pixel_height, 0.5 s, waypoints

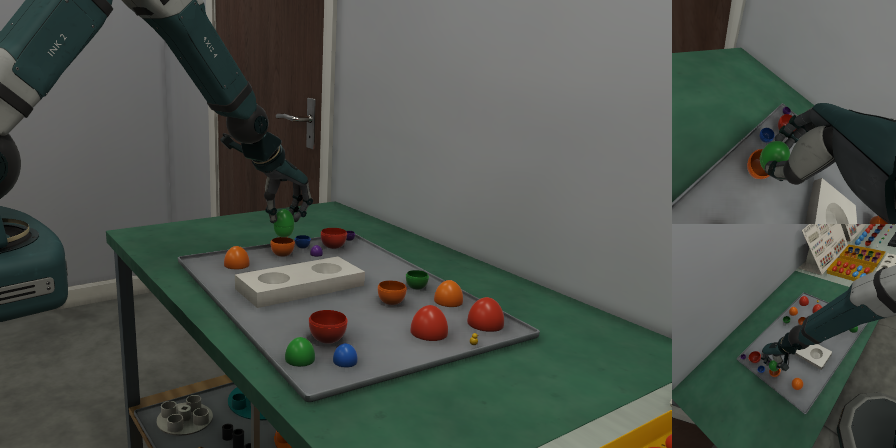R -96 346 1232, -10 99 13, 80 1 61, 31, tips 17 24 124, 25 70 125, 6 71 125. Base. Camera 440, 1 28 96, 100 -3 0

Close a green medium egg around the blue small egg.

R282219083501500501485t503525492i498486496m500488495 B500500500
